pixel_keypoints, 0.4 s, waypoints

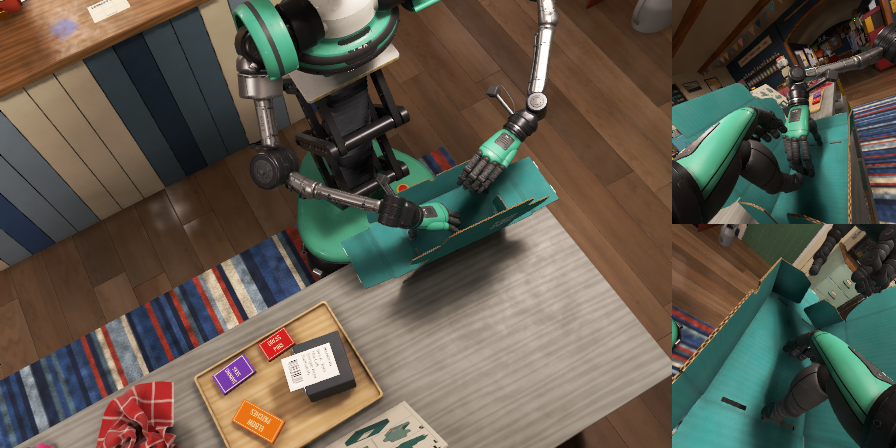R 240 13 1670, 12 48 87, 92 -37 8, 89, tips 15 -5 124, 21 99 125, 4 99 125, -12 99 122, -28 99 105. L 321 -114 1592, -42 67 61, 52 -37 77, 65, tips 16 -7 124, 21 -87 125, 4 -87 126, -12 -87 122, -27 -89 109. Base. Camera 2395, -9 -44 -89

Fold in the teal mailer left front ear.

R593475508575520508608500508t502507502m501492502r500500500l500500500 L660373500639421502625438498t500500500i500500500m500500500r500500500l500500500
